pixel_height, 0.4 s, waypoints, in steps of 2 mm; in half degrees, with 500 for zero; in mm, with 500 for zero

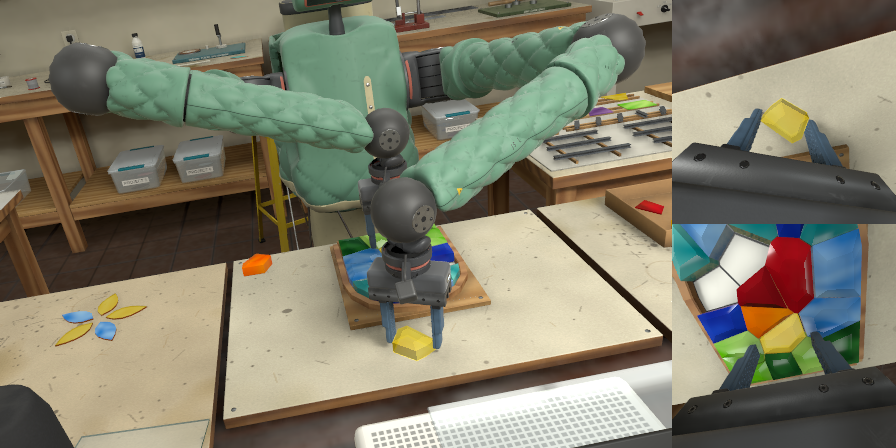R 44 524 1000, 0 100 0, -100 0 -10, 72. L 46 545 718, 0 100 0, -94 0 35, 60. Camera 1371, -6 43 90, 99 13 0

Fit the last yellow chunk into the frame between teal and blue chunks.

R385228433499501500500 L413311431500500499490
